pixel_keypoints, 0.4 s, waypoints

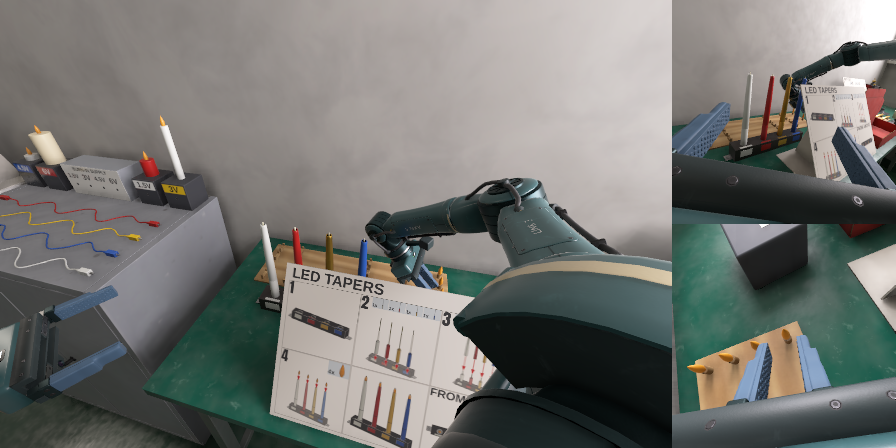R 243 164 707, 64 75 16, -42 51 -75, 28. L -337 143 412, 80 -39 45, 60 49 -63, 110. Base. Head -39 34. Camera 612, 0 -83 -56

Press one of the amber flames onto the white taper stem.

R568548501598590502595609502 L167718500 B500500500
